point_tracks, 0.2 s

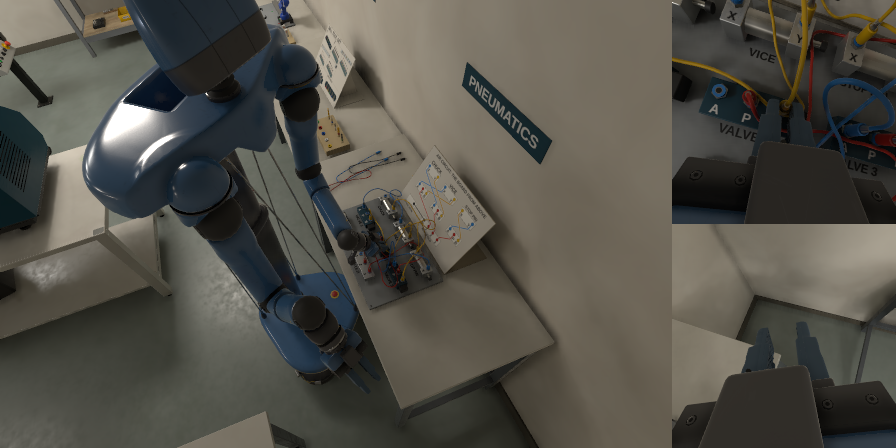R 78 369 855, 62 76 18, -68 64 -36, 26. L 188 89 1461, 66 14 74, 46 70 -55, 11. Base. Camera 2134, -10 -57 -82
0: (336.6, 344.2, 0.833)
1: (374.6, 372.5, 0.864)
2: (361.7, 388.1, 0.847)
10: (364.1, 242.1, 1.372)
11: (384.1, 248.1, 1.452)
12: (379.9, 242.4, 1.469)
base: (0.000, 0.000, 0.000)

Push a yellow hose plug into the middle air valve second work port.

0: (337.7, 344.4, 0.833)
1: (375.6, 372.6, 0.864)
2: (362.7, 388.3, 0.847)
10: (364.8, 243.4, 1.382)
11: (383.4, 248.8, 1.466)
12: (380.7, 245.1, 1.477)
base: (0.000, 0.000, -0.001)
